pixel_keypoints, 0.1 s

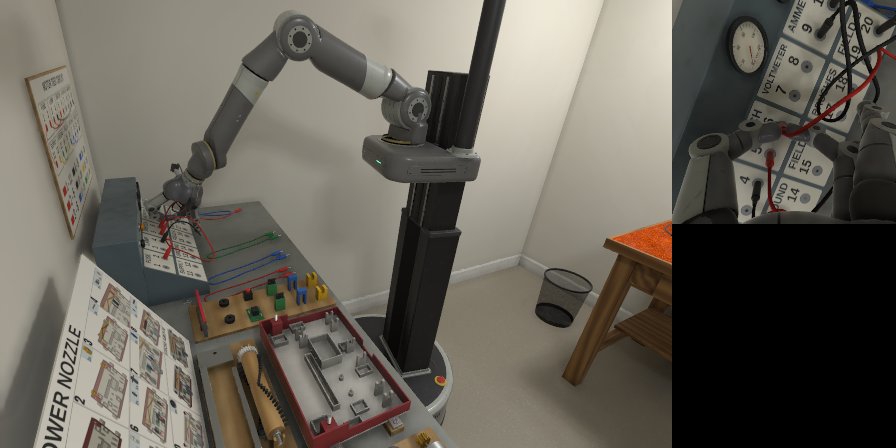R -540 -16 1109, -66 64 40, 58 9 81, 4, tips 0 -15 158, 30 102 173, 0 12 160, -30 108 170. Base. Camera 609, 6 -90 -43

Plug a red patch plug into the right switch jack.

R345457503324495506330496499t500518488i500496503m500473481r500501500 B500500500
